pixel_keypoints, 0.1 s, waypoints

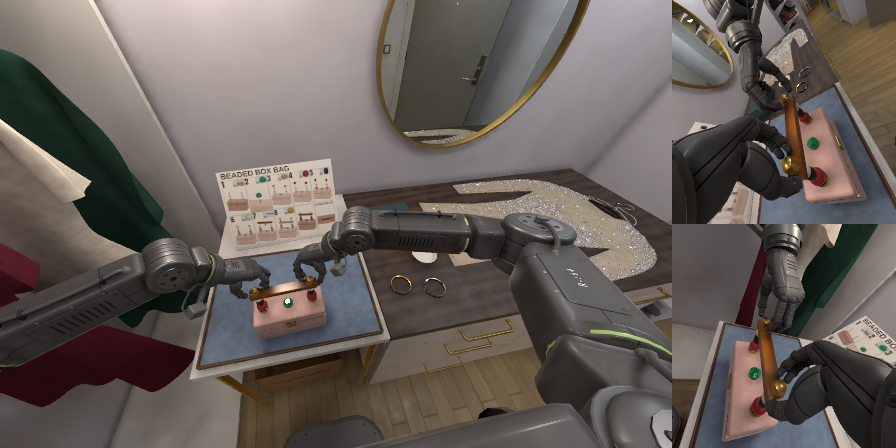R -64 135 555, -7 83 56, -92 -27 27, 30, tips 13 18 104, 20 61 106, 5 61 105, -8 34 56, -18 33 50. L -195 157 532, -2 69 72, -82 41 -41, 31, tips 13 -17 104, 20 -61 106, 5 -61 105, -8 -34 55, -18 -33 49. Base. Camera 1539, 0 -71 -71

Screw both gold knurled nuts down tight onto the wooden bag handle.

R470522503481580512464580487t499500500i501500500m500500500r500500500l500500500 L404553503410607497425587506t500500500i500501500m500500500r500500500l500500500 B500500500
